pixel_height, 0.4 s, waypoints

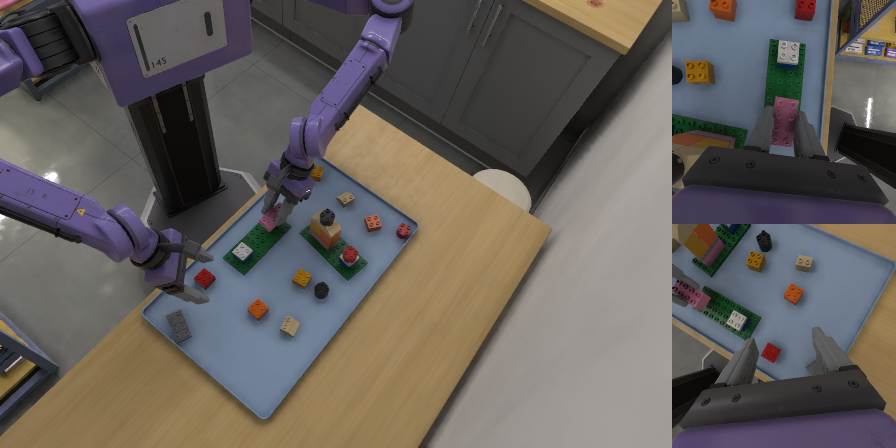R -168 917 376, 52 86 1, 2 0 -100, 76. L -40 965 556, -31 89 -34, -74 -1 67, 30. Base. Camera 1030, 9 87 48, 99 -10 0

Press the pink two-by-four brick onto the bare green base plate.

R179298113500460503500 L266223047499492500490 B500500500
